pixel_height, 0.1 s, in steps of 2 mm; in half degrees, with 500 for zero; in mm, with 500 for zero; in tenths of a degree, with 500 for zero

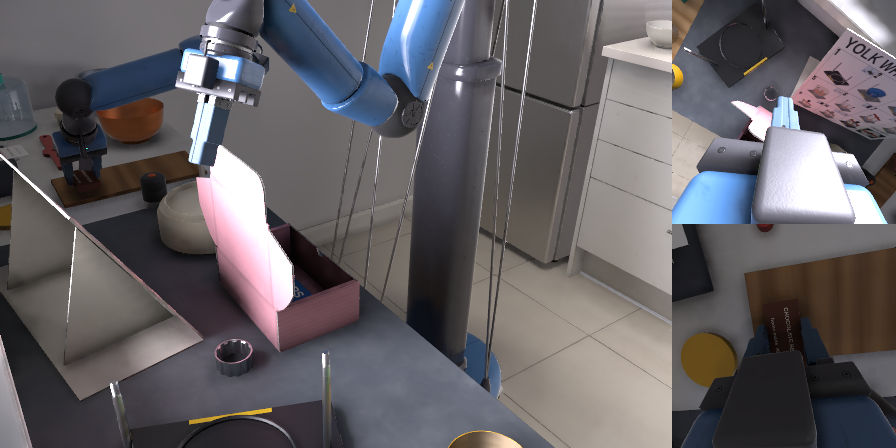R -556 573 1270, -26 88 39, 83 0 56, 47. L -167 308 735, -25 89 -38, -84 0 55, 0. Base. Camera 1421, 0 48 87, 100 1 0

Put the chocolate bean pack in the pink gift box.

R084165437498483496490 L203154557500500500501 B500500500
